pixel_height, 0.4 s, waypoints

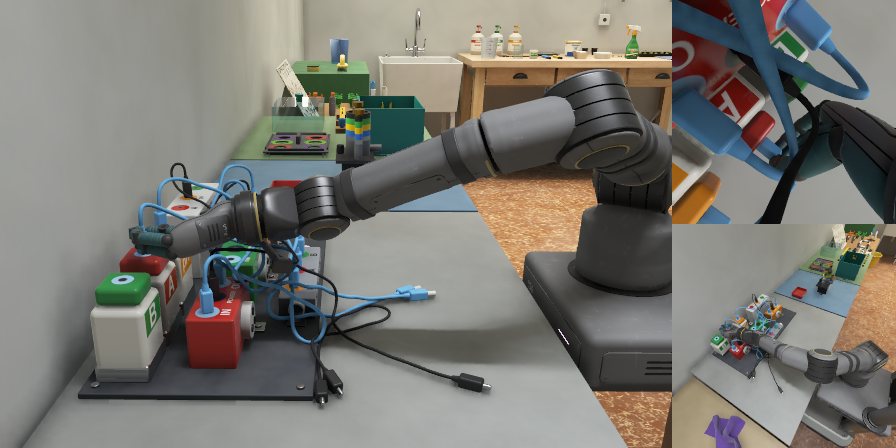R -231 272 727, -85 13 51, -51 2 -86, 6, tips 9 30 104, 13 51 105, 2 47 105. Base. Camera 415, 0 33 94, 100 0 0

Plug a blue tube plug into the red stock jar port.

R144234145500501496494t506525489i503481492m502492497 B501500500
